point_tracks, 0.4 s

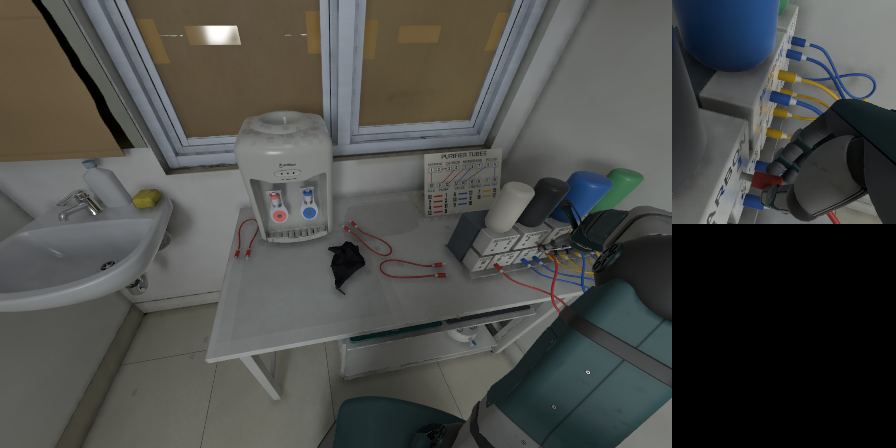R 654 77 694, -19 34 92, 98 12 16, 7, tips 13 34 125, 21 56 126, 4 56 126. Base. Camera 1397, 0 -75 -66
0: (595.1, 236.8, 0.584)
1: (542.5, 247.4, 0.692)
2: (549.8, 248.2, 0.696)
3: (0.013, 0.034, 0.125)
4: (0.021, 0.056, 0.126)
5: (0.004, 0.056, 0.126)
base: (0.000, 0.000, 0.000)

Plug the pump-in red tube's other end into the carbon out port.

0: (590.6, 233.5, 0.590)
1: (540.0, 244.8, 0.698)
2: (545.2, 245.3, 0.702)
3: (0.018, 0.062, 0.113)
4: (0.020, 0.038, 0.118)
5: (0.005, 0.046, 0.121)
base: (0.000, 0.000, -0.001)
